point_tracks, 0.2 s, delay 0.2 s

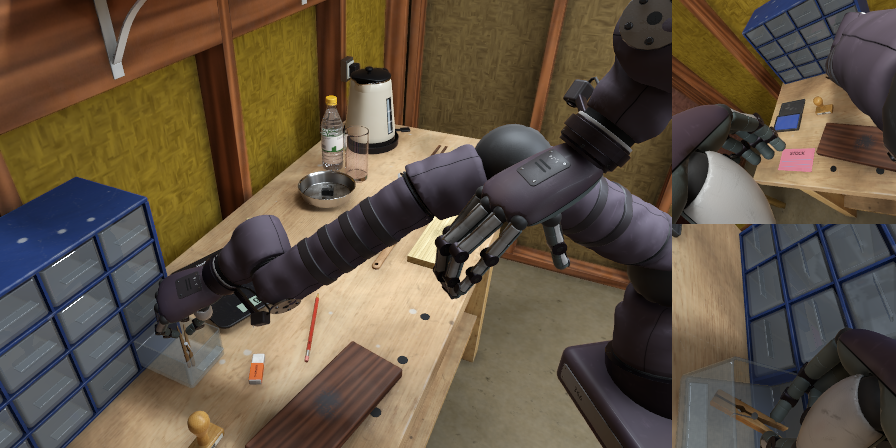R -262 184 898, -28 56 78, -90 14 -42, 0, tips 14 29 140, 15 53 141, 7 36 71, -9 34 62, -23 33 56. L 187 48 582, 2 83 56, 99 -11 12, 114, tips 15 24 137, 21 -109 141, 4 -109 141, -13 -110 136, -28 -111 118. Camera 1598, -2 -83 -56
0: (185.5, 299.4, 0.804)
1: (187.6, 329.3, 0.902)
2: (175.5, 332.0, 0.893)
3: (0.014, 0.029, 0.140)
4: (0.015, 0.053, 0.141)
5: (0.007, 0.036, 0.071)
6: (-0.009, 0.034, 0.062)
7: (-0.023, 0.033, 0.056)
10: (523.6, 170.1, 0.515)
11: (560.9, 259.1, 0.590)
12: (446.0, 273.5, 0.574)
13: (0.015, 0.024, 0.137)
14: (0.021, -0.109, 0.141)
15: (0.004, -0.109, 0.141)
16: (-0.013, -0.110, 0.136)
17: (-0.028, -0.111, 0.118)

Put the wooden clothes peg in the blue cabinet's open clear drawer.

0: (185.8, 308.4, 0.811)
1: (187.7, 337.1, 0.909)
2: (175.7, 339.8, 0.900)
3: (0.014, 0.030, 0.140)
4: (0.015, 0.052, 0.141)
6: (-0.009, 0.033, 0.063)
7: (-0.022, 0.033, 0.056)
10: (524.1, 170.0, 0.515)
11: (561.2, 259.0, 0.590)
12: (446.3, 273.3, 0.574)
